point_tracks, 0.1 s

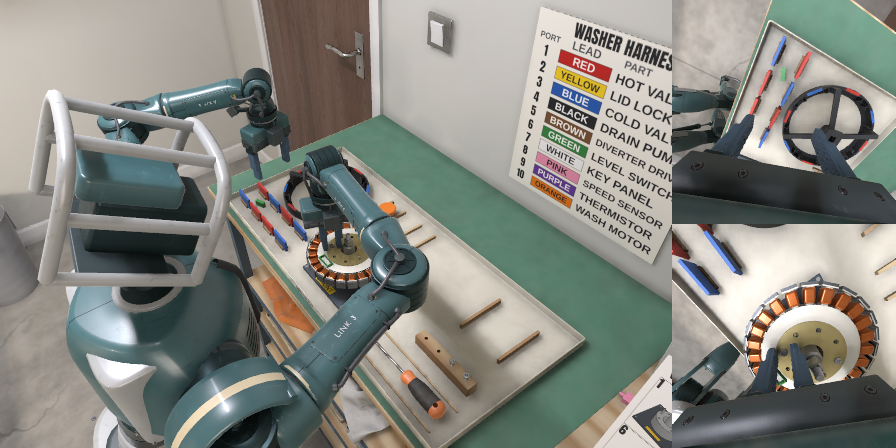R -9 41 1118, 6 74 67, 98 -18 11, 18. L -155 -143 1252, 7 74 66, 68 -53 52, 80. Base. Camera 878, -7 -74 -67
0: (326.5, 199.3, 1.037)
1: (322.0, 243.7, 1.116)
2: (339.4, 240.4, 1.120)
10: (263.0, 120.8, 1.173)
11: (286.1, 154.7, 1.278)
12: (255.5, 174.0, 1.227)
base: (0.000, 0.000, 0.000)

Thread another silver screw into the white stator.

0: (326.5, 199.3, 1.037)
1: (326.1, 242.9, 1.117)
2: (335.3, 241.1, 1.119)
